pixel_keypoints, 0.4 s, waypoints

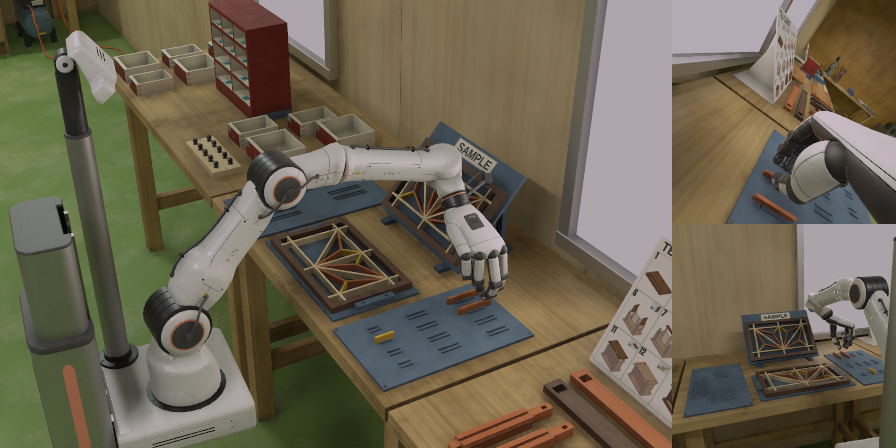R 336 143 2049, 7 90 43, 46 35 -82, 12, tips 21 50 176, 34 83 178, 9 83 178, -14 57 93, -30 55 84. Base. Camera 1233, -2 -86 -51

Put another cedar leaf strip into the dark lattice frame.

R646537507642604505649611508t500500500i500499500m500501500r500500500l501501499
